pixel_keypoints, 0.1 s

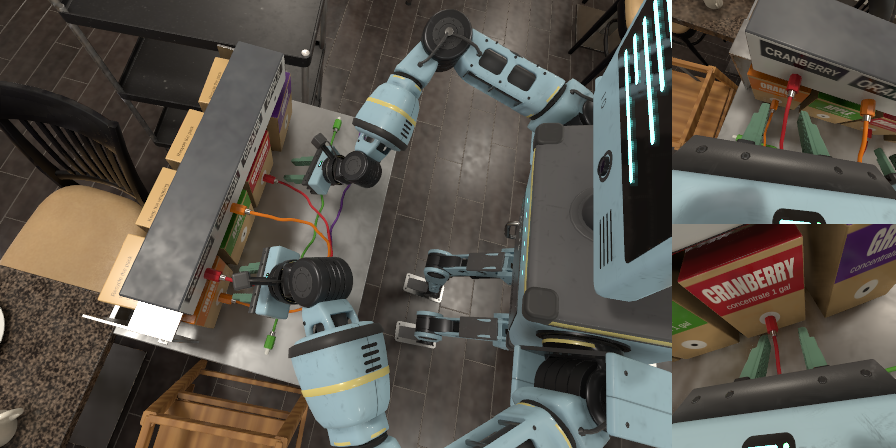R -109 -138 907, -80 -9 60, 35 -87 34, 40. L -170 110 655, -71 13 69, 16 -93 34, 40. Base. Camera 1717, 9 -33 -94

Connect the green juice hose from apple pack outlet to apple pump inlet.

R502409494462414504476389503 L475592521431584505430632506 B500500500
